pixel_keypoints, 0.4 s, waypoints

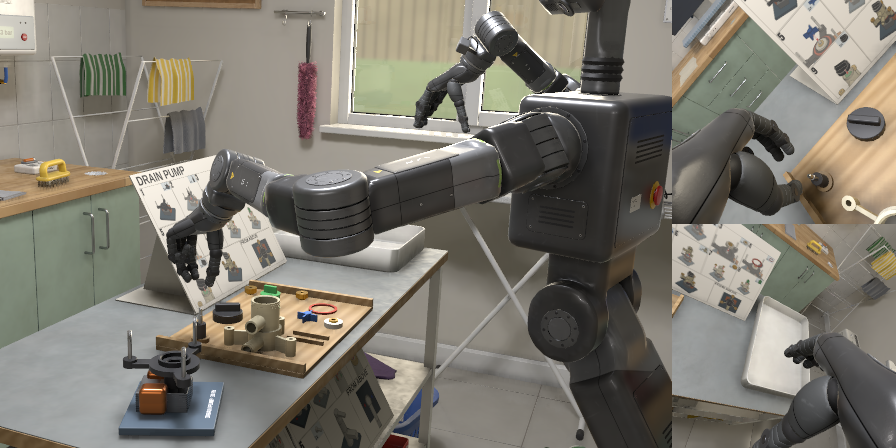R 229 -215 1677, -4 97 23, -79 -17 59, 96, tips 15 -12 123, 21 106 124, 4 106 125, -13 107 122, -28 104 102. L -237 91 1350, -3 97 23, 79 17 -59, 30, tips 15 -24 124, 24 -69 125, 7 -69 125, -10 -40 66, -21 -39 59. Base. Camera 539, 4 -97 -23

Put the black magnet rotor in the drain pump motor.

R608267500 L364519507375622506354612508t500500500i500499500m500500500r500500500l500500500 B500500500
